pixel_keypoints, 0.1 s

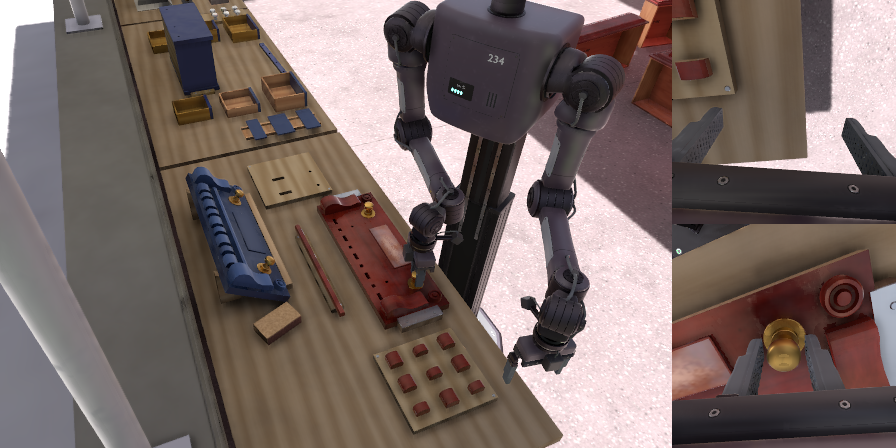R 220 141 1443, -1 73 68, 12 68 -72, 37. L 436 330 1179, -1 73 68, 98 -13 16, 110. Base. Camera 1137, 1 -73 -68

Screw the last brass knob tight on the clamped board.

R584530499573565498586587501 L709673500 B500500500
